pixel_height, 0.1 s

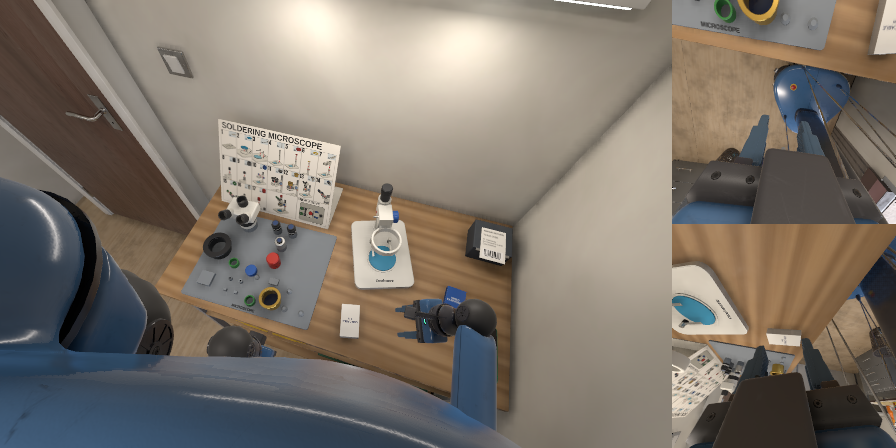R 172 809 192, -46 87 17, 3 21 -98, 50. L -184 793 102, 1 100 5, 95 1 -30, 42. Base. Camera 942, 0 86 52, 100 0 0

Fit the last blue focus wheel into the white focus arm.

R401321133500500500501 L259358148500500500500 B500529500
